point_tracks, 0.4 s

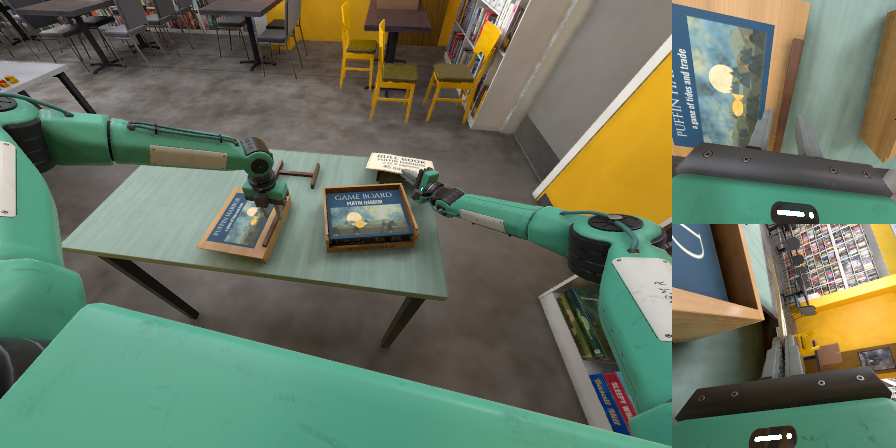R 251 -182 876, -49 -57 66, 5 -78 -63, 4. L -191 -29 736, 0 62 78, 98 15 -12, 31. Base. Camera 642, 0 -62 -78
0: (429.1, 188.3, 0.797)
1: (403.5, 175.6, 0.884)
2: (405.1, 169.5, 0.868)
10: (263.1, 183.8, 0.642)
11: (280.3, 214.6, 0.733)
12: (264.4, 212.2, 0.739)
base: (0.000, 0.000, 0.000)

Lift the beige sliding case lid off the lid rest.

0: (432.3, 181.6, 0.771)
1: (406.3, 166.2, 0.852)
2: (407.7, 161.2, 0.838)
10: (263.0, 183.8, 0.642)
11: (280.3, 214.6, 0.732)
12: (264.4, 212.2, 0.739)
